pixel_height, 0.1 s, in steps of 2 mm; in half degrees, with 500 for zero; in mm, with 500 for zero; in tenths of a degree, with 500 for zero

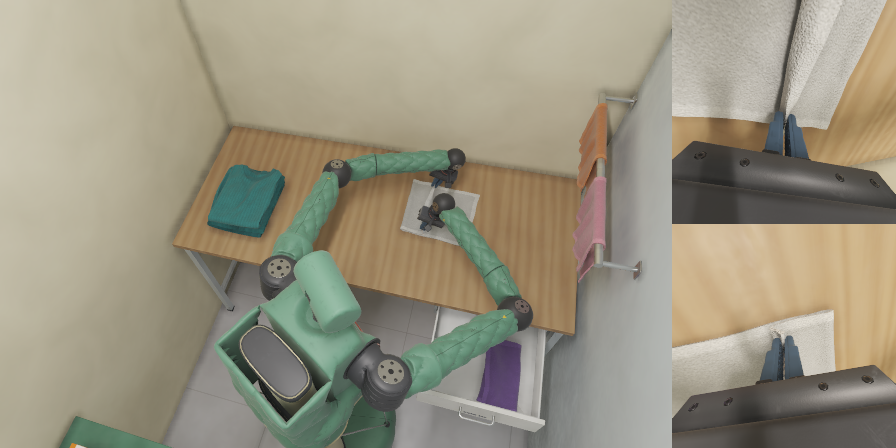R 201 1839 1133, -32 94 10, -90 -34 26, 5. L 272 1839 1355, -32 94 9, -91 -33 26, 5. Base. Camera 2698, -8 84 54, 100 10 0

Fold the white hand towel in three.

R423226428500500500501 L434184428501500500502 B500500500
